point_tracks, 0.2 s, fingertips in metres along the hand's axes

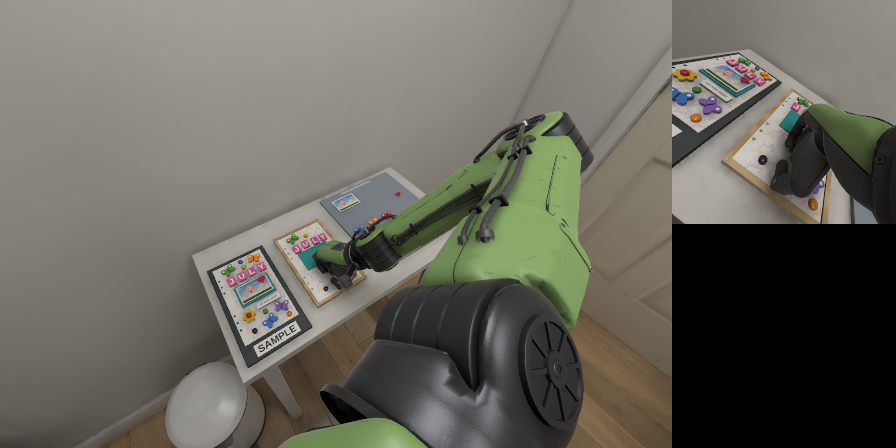R -18 134 709, -9 72 69, -67 -56 49, 12, tips 18 28 106, 17 66 108, 7 43 74, -10 40 66. Base. Head -51 48. Camera 617, 0 -67 -75
0: (331.6, 244.7, 0.626)
1: (331.9, 281.1, 0.701)
2: (323.4, 272.7, 0.717)
3 thumb: (0.018, 0.028, 0.106)
4 index: (0.017, 0.066, 0.108)
5 middle: (0.007, 0.043, 0.074)
6 ring: (-0.010, 0.040, 0.066)
base: (0.000, 0.000, 0.000)
head: (-0.893, 0.841)

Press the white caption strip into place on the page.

0: (331.9, 244.6, 0.626)
1: (332.1, 281.1, 0.701)
2: (323.5, 272.5, 0.717)
3 thumb: (0.018, 0.027, 0.106)
5 middle: (0.007, 0.044, 0.074)
head: (-0.891, 0.841)
